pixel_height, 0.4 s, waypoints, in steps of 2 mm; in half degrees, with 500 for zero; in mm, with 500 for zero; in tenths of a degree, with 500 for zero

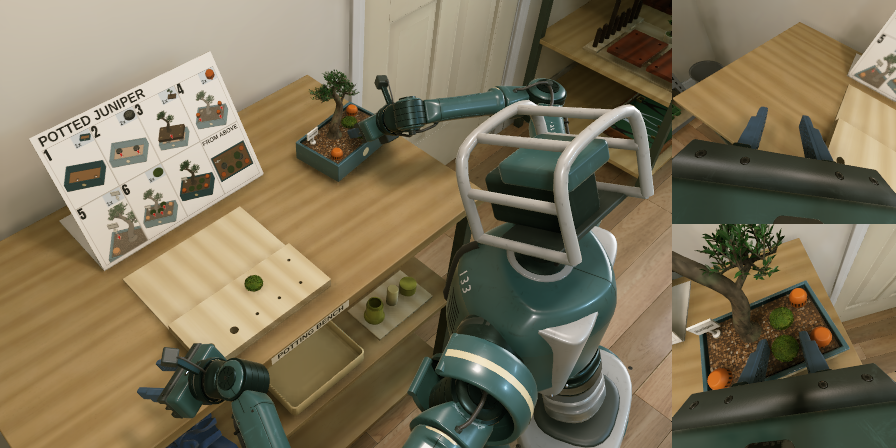R 55 1067 1273, -45 67 58, 79 -1 62, 42. L -302 1031 595, -78 53 33, 39 0 92, 45. Base. Camera 1957, 0 74 67, 100 0 0

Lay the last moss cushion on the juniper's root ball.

R359122461499493499506 L155378463 B500500500
